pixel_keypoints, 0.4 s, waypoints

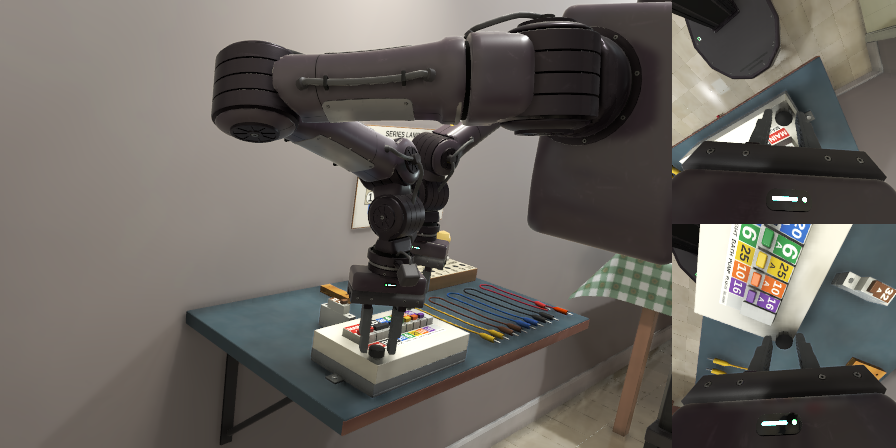R 146 143 1143, -11 97 23, -94 -18 29, 33. L 65 188 911, -12 97 22, -99 -9 -14, 33. Base. Camera 458, 12 -97 -22

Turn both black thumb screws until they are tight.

R582524501581613510564611492 L550574502531685494549680509 B500500500
